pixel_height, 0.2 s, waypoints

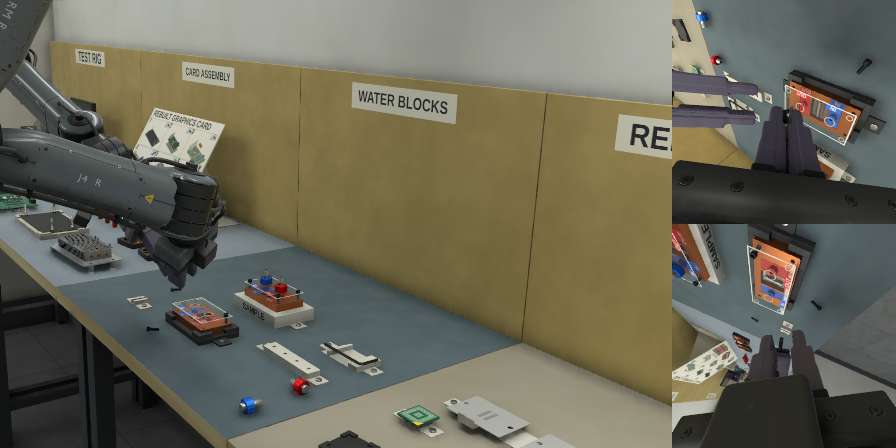R -231 383 1147, -19 74 64, -50 49 -71, 18. L -261 385 1190, 57 75 -33, -34 58 74, 6. Base. Camera 505, 1 25 97, 100 -3 0

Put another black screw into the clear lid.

R186271128501468472500 L171264114503491520494 B500500500
